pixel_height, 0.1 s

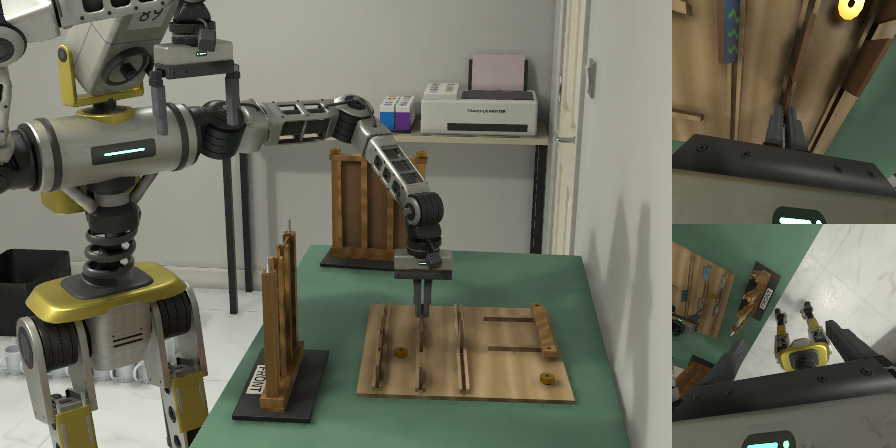R -216 273 1400, 0 100 0, -81 0 -58, 110. L 162 712 1687, 0 100 -1, -100 0 9, 5. Base. Camera 762, 0 30 95, 100 1 0

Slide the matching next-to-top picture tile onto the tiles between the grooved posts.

L421298074500500500501 B500500500
